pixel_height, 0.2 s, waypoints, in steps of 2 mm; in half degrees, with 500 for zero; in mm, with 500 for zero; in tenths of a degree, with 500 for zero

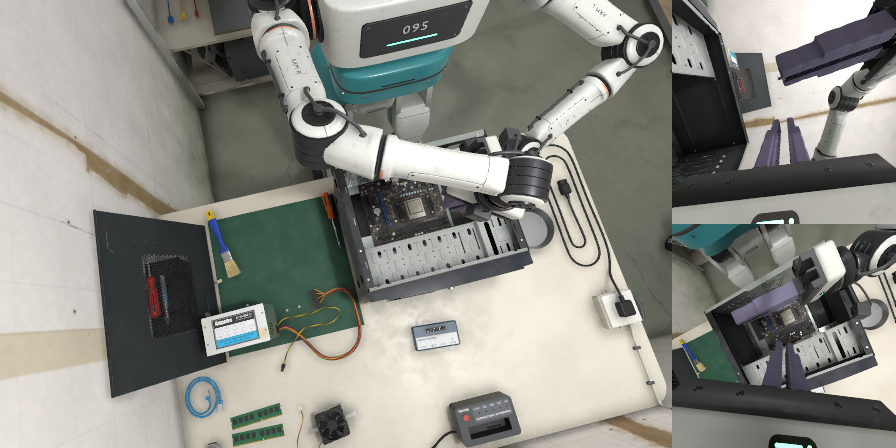R 229 771 220, -11 98 16, 93 16 -33, 7. L 162 784 294, -96 -14 -24, 13 -99 3, 13. Base. Camera 1802, -1 97 22, 100 1 0

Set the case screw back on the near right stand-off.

R449202516495549508499 B500500500
